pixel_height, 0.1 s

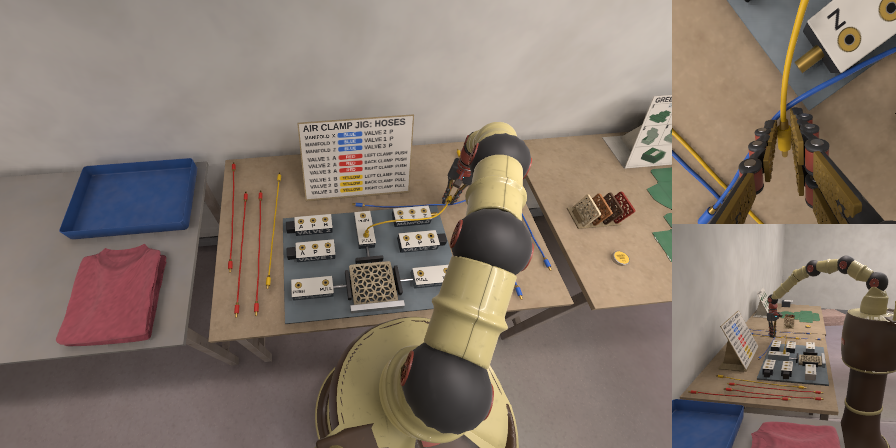R 438 1033 722, -4 100 -6, -88 0 48, 15. Base. Camera 1102, 0 86 51, 100 0 0

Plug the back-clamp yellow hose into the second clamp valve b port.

R451197092499516500485 B500500500
